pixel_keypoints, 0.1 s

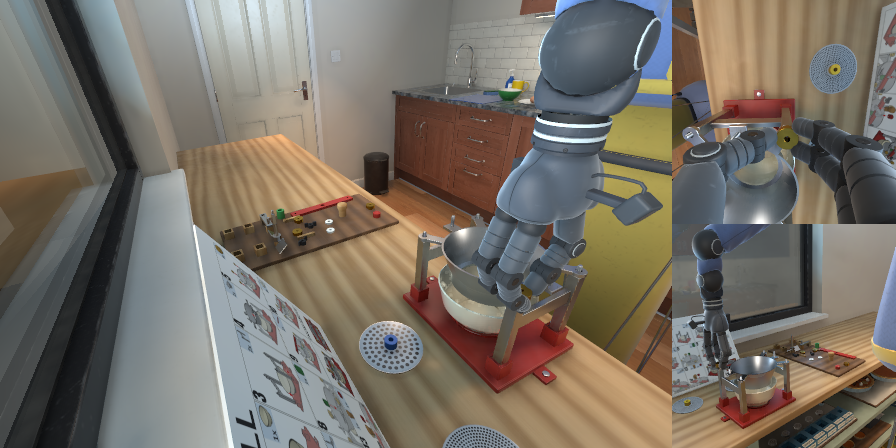R 235 78 401, 6 87 49, -93 23 -28, 15, tips 0 -19 176, 15 18 177, -15 19 177. Base. Camera 455, -6 -87 -49

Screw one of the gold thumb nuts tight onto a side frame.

R710464503692589497678596509t500509497i500493497m500492498 B500500500
